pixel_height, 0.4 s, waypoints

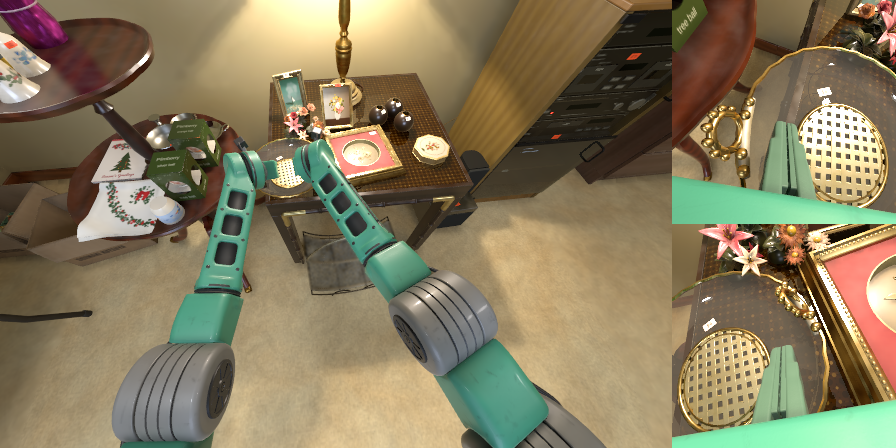R -76 555 518, -13 74 66, 98 0 20, 0. L -231 555 487, -13 75 65, 98 0 20, 0. Base. Camera 574, 0 88 48, 100 0 0

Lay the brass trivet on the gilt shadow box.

R311167008500500500501 L266173008500500500500 B500500500
